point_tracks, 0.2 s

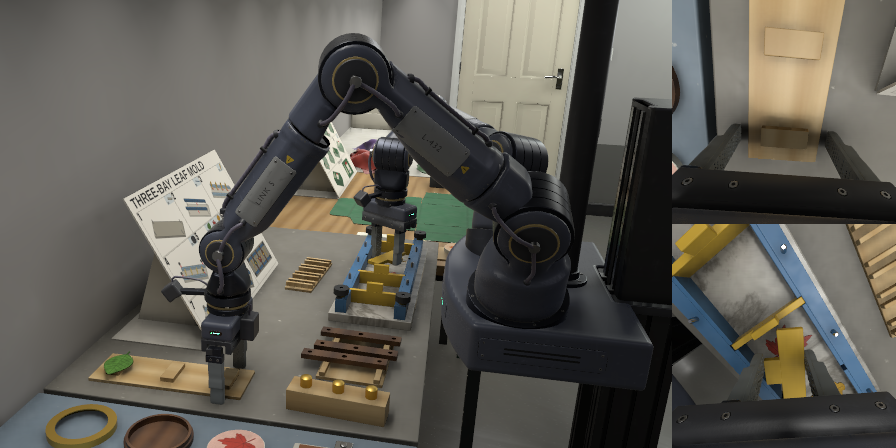R 110 69 1406, -3 95 31, -75 -23 62, 45. L -169 243 1031, -4 95 31, 17 -30 94, 97. Base. Camera 570, 3 -95 -31
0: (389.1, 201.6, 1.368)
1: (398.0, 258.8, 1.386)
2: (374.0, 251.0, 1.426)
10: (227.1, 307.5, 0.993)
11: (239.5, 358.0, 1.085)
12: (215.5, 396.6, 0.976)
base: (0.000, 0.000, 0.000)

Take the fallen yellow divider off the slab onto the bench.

0: (385.2, 188.0, 1.373)
1: (391.8, 244.8, 1.392)
2: (372.6, 238.2, 1.429)
10: (227.0, 307.3, 0.993)
11: (239.6, 357.9, 1.085)
12: (215.5, 396.3, 0.976)
